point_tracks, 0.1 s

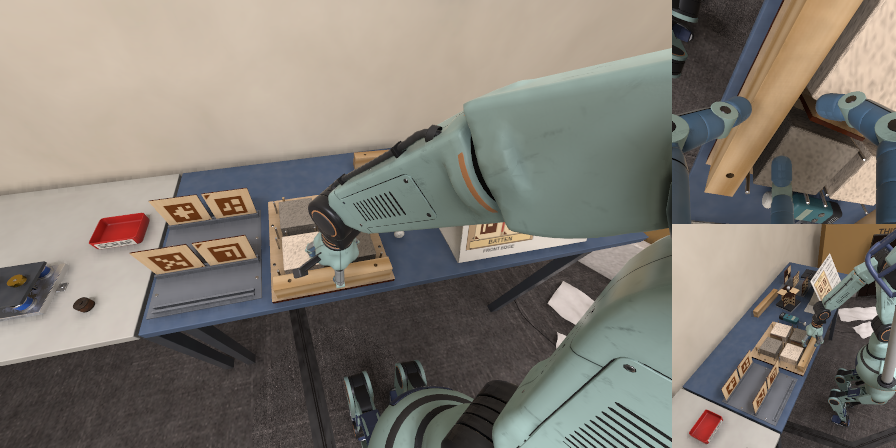R -5 94 585, -5 47 88, -19 -87 45, 57, tips 0 -36 146, 33 16 146, -33 17 146. Base. Head -12 53. Camera 627, 0 -61 -79
0: (335.5, 242.2, 0.480)
1: (336.0, 278.0, 0.568)
2: (330.1, 247.6, 0.603)
3: (0.000, -0.036, 0.146)
4: (0.033, 0.016, 0.146)
5: (-0.033, 0.017, 0.146)
base: (0.000, 0.000, 0.000)
head: (-0.201, 0.918)

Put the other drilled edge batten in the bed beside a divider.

0: (334.9, 238.7, 0.470)
1: (335.5, 275.5, 0.559)
2: (329.7, 245.2, 0.593)
3: (0.000, -0.036, 0.147)
4: (0.031, 0.017, 0.146)
5: (-0.031, 0.018, 0.146)
head: (-0.204, 0.917)
